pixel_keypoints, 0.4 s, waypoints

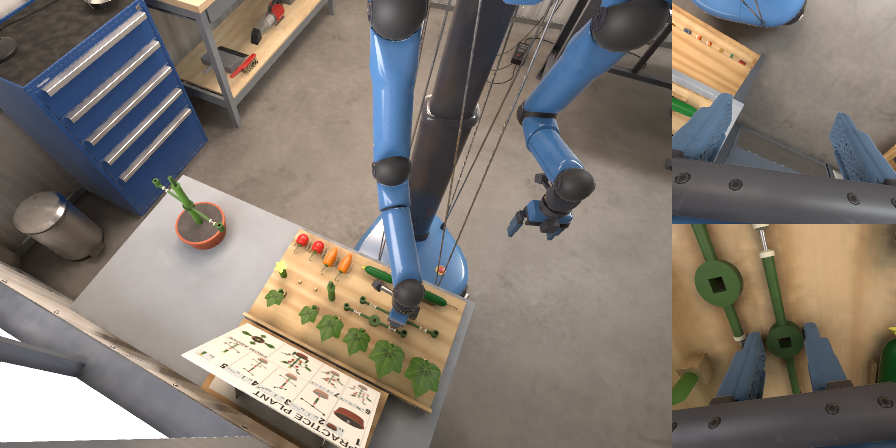R 189 281 1135, 2 49 87, 45 -78 43, 39. L 535 23 1026, 2 49 87, 99 9 -7, 94. Base. Camera 1158, -2 -49 -87

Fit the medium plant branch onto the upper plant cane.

R566619505559641512561632497 L713477500 B500500500
